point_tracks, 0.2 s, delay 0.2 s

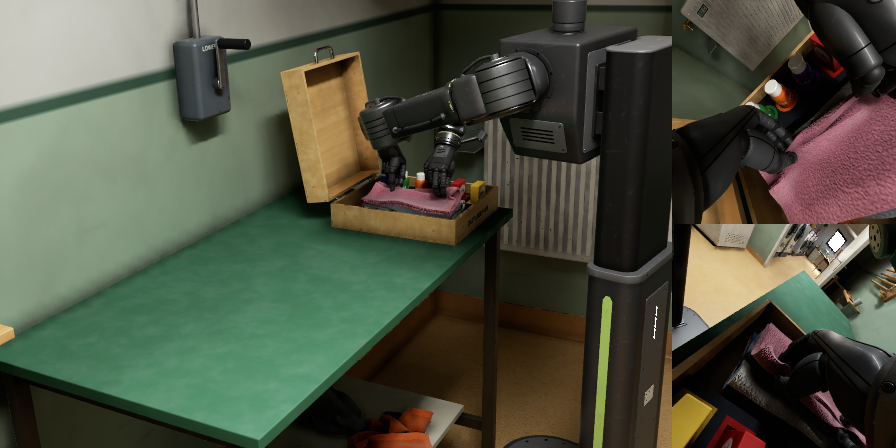R 266 -76 2100, 3 95 31, -49 28 -82, 4, tips 13 33 103, 20 51 105, 5 49 104, -9 35 49, -18 34 45. L 147 -94 2166, -11 99 7, -48 1 -88, 6, tips 14 -31 104, 20 -49 105, 5 -49 105, -8 -35 50, -18 -34 45. Base. Camera 1532, -4 -94 -33
0: (443.3, 144.6, 2.063)
1: (444.6, 191.0, 2.110)
2: (440.8, 193.5, 2.090)
3: (0.013, 0.033, 0.103)
4: (0.020, 0.051, 0.105)
5: (0.005, 0.049, 0.104)
6: (-0.009, 0.035, 0.049)
7: (-0.018, 0.034, 0.045)
10: (398.2, 139.0, 2.157)
11: (390.6, 186.0, 2.154)
12: (394.8, 186.2, 2.177)
13: (0.014, -0.031, 0.104)
14: (0.020, -0.049, 0.105)
15: (0.005, -0.049, 0.105)
16: (-0.008, -0.035, 0.050)
17: (-0.018, -0.034, 0.045)
base: (0.000, 0.000, 0.000)

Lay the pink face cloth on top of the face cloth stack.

0: (443.0, 143.9, 2.061)
1: (447.3, 187.7, 2.123)
2: (440.4, 193.4, 2.087)
3: (0.013, 0.021, 0.105)
4: (0.020, 0.056, 0.105)
5: (0.005, 0.057, 0.105)
6: (-0.009, 0.033, 0.055)
7: (-0.018, 0.034, 0.048)
10: (397.2, 137.5, 2.151)
11: (389.5, 185.1, 2.148)
12: (397.0, 184.3, 2.187)
13: (0.013, -0.021, 0.104)
14: (0.020, -0.057, 0.105)
15: (0.005, -0.057, 0.105)
16: (-0.008, -0.035, 0.054)
17: (-0.018, -0.033, 0.049)
